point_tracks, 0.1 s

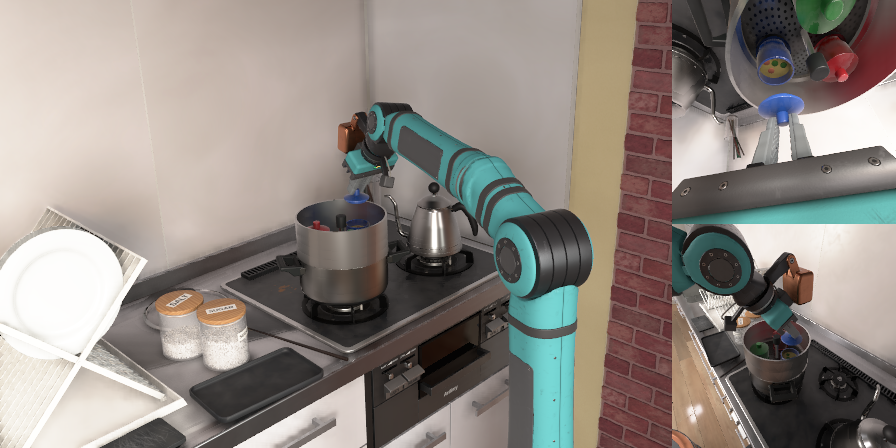R 47 -84 1770, -30 56 77, -84 23 -50, 14. Camera 1711, -5 -93 -37
0: (373.1, 153.5, 1.678)
1: (361.4, 184.8, 1.779)
2: (349.1, 188.0, 1.762)

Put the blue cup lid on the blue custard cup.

0: (373.2, 155.1, 1.679)
1: (359.1, 187.0, 1.776)
2: (351.8, 188.9, 1.766)
